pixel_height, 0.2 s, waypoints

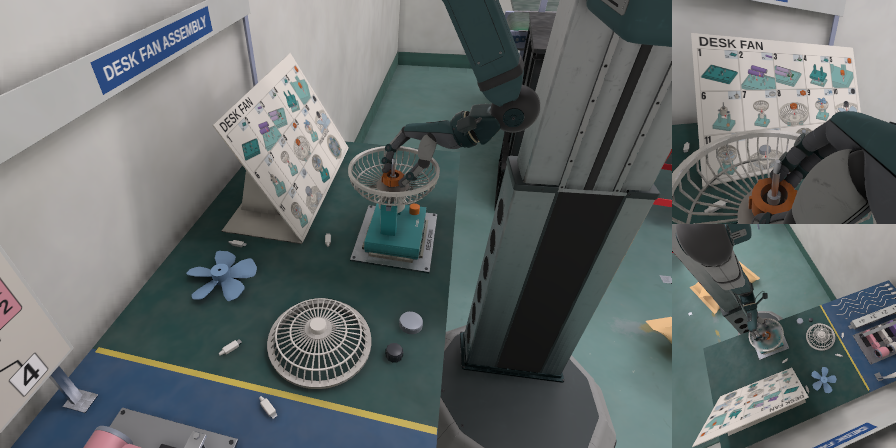R 99 446 702, -55 80 -24, -55 -13 82, 33, tips 15 21 124, 21 66 124, 4 71 125. Base. Camera 608, -2 63 78, 100 4 0

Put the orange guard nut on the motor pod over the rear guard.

R394172161500500500485t502516497i499495498m500495499 B500500500
